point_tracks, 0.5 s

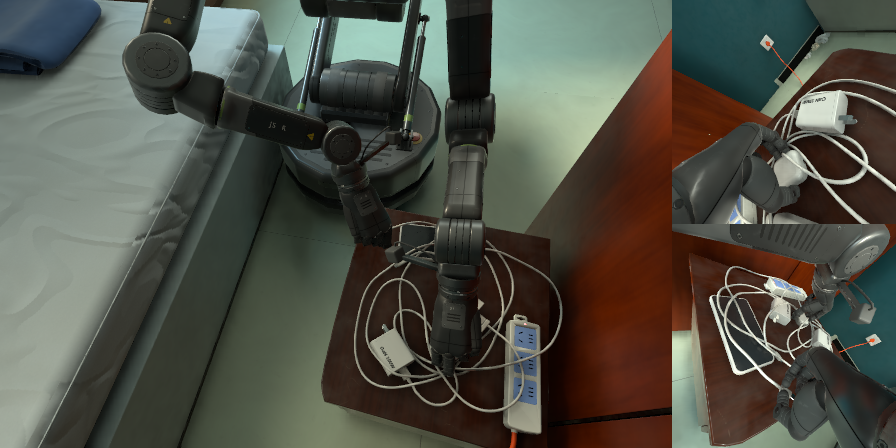R 80 26 807, 7 49 87, 44 76 -47, 0, tips 18 37 106, 18 56 108, 6 45 63, -10 43 56, -22 42 51. L 200 220 700, 27 55 79, 25 -83 49, 38, tips 14 -16 124, 24 -69 125, 6 -70 125, -10 -40 63, -21 -40 57. Camera 1147, -8 -49 -87
0: (374.5, 204.7, 0.703)
1: (371.4, 232.0, 0.812)
2: (376.2, 239.5, 0.802)
3: (0.018, 0.037, 0.106)
4: (0.018, 0.056, 0.108)
5: (0.006, 0.045, 0.063)
6: (-0.010, 0.043, 0.056)
7: (-0.022, 0.042, 0.051)
10: (443.0, 322.0, 0.605)
11: (448.1, 329.7, 0.715)
12: (444.4, 361.8, 0.686)
13: (0.014, -0.016, 0.124)
14: (0.024, -0.069, 0.125)
15: (0.006, -0.070, 0.125)
16: (-0.010, -0.040, 0.063)
17: (-0.021, -0.040, 0.057)

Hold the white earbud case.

0: (374.5, 204.2, 0.702)
1: (371.4, 231.5, 0.810)
2: (376.2, 239.1, 0.801)
3: (0.019, 0.051, 0.099)
4: (0.022, 0.040, 0.096)
7: (-0.021, 0.042, 0.051)
10: (442.8, 322.4, 0.608)
11: (447.5, 333.6, 0.714)
12: (444.7, 357.4, 0.693)
13: (0.018, -0.056, 0.111)
14: (0.021, -0.047, 0.119)
15: (0.006, -0.051, 0.118)
16: (-0.010, -0.040, 0.058)
17: (-0.020, -0.040, 0.053)
